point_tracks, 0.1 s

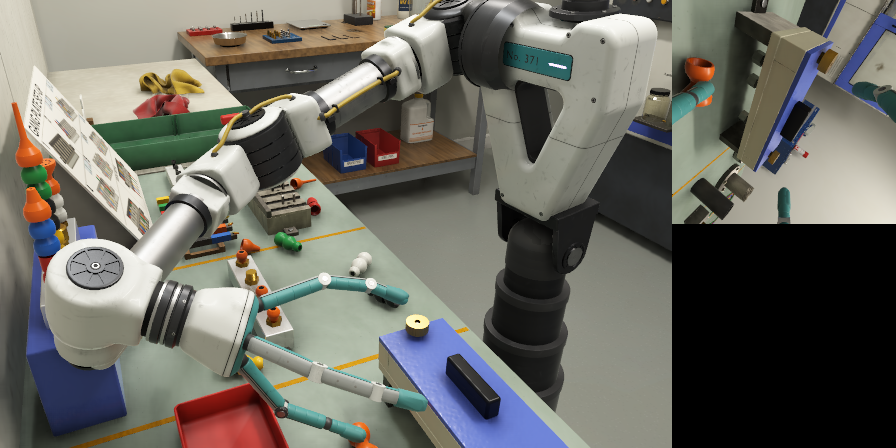R 51 150 567, 94 30 15, 34 -83 -45, 160, tips 0 -87 199, 74 43 199, -75 43 200. Base. Camera 510, -1 -88 -47
0: (270.8, 341.2, 0.550)
1: (355.0, 434.4, 0.608)
2: (423.7, 304.6, 0.527)
3: (0.000, -0.087, 0.199)
4: (0.074, 0.043, 0.199)
5: (-0.075, 0.043, 0.200)
base: (0.000, 0.000, 0.000)

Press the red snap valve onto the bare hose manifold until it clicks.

0: (252.0, 344.1, 0.547)
1: (338.2, 439.2, 0.605)
2: (406.0, 305.1, 0.522)
3: (0.000, -0.094, 0.197)
4: (0.075, 0.043, 0.199)
5: (-0.075, 0.043, 0.199)
